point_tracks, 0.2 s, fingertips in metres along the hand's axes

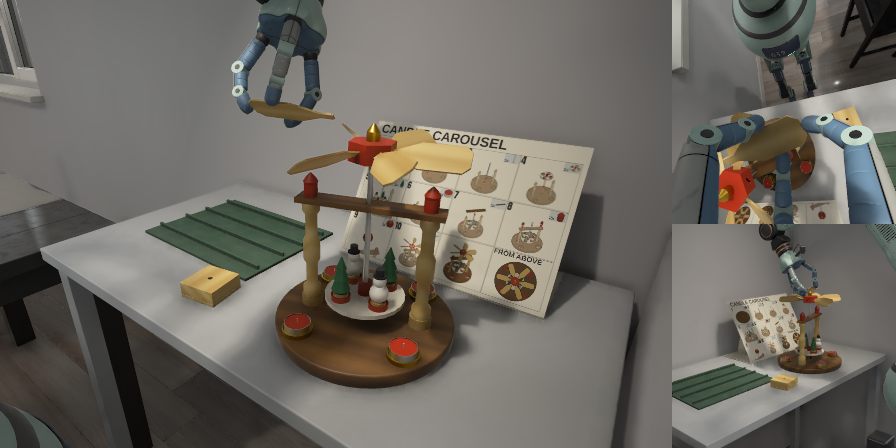R -82 -149 528, -24 96 -15, -24 9 97, 48, tips 0 -33 146, 27 16 146, -29 15 147. Base. Camera 399, 1 -92 -40
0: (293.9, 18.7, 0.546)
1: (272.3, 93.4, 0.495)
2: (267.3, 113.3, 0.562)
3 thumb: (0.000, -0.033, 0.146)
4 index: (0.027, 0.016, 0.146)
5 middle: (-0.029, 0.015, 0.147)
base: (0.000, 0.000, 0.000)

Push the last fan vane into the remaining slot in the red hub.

0: (293.3, 19.5, 0.547)
1: (271.5, 96.2, 0.503)
2: (267.6, 111.9, 0.555)
3 thumb: (0.000, -0.031, 0.145)
4 index: (0.025, 0.014, 0.145)
5 middle: (-0.026, 0.014, 0.146)
